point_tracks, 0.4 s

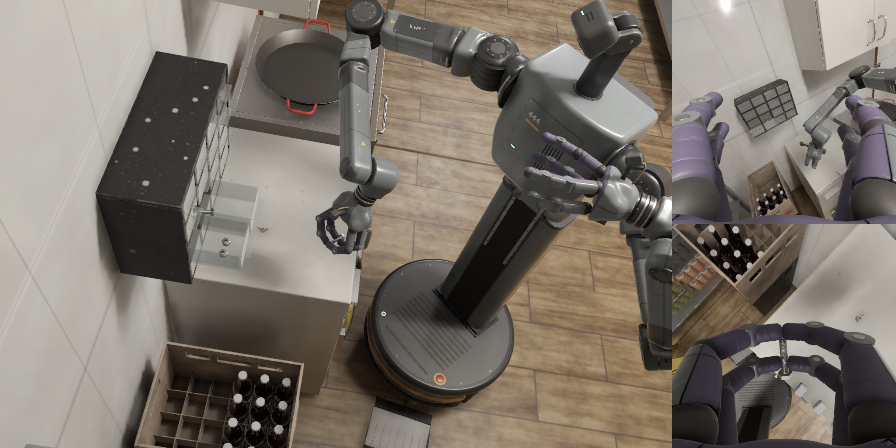R -15 55 1664, -46 66 59, -61 -72 33, 0, tips 22 -9 155, 22 6 155, -22 12 155, -22 -12 155. L 368 -107 1122, -87 -43 24, 43 -45 78, 151, tips 22 88 176, 22 -88 176, -22 -88 176, -22 88 176. Camera 2448, 13 -55 -82
0: (350.6, 213.5, 1.593)
1: (331.7, 245.8, 1.660)
2: (327.2, 240.4, 1.667)
3: (0.022, -0.009, 0.155)
4: (0.022, 0.006, 0.155)
5: (-0.022, 0.012, 0.155)
6: (-0.022, -0.012, 0.155)
10: (599.4, 191.9, 1.093)
11: (543.6, 147.9, 1.188)
12: (526.9, 183.1, 1.055)
13: (0.022, 0.088, 0.176)
14: (0.022, -0.088, 0.176)
15: (-0.022, -0.088, 0.176)
16: (-0.022, 0.088, 0.176)

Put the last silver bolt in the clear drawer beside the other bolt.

0: (348.8, 200.9, 1.514)
1: (321.1, 233.1, 1.570)
2: (317.8, 226.9, 1.578)
3: (0.022, -0.007, 0.154)
4: (0.022, 0.000, 0.152)
5: (-0.022, 0.007, 0.153)
6: (-0.022, -0.007, 0.153)
10: (599.4, 191.7, 1.094)
11: (543.6, 147.7, 1.189)
12: (527.0, 182.9, 1.055)
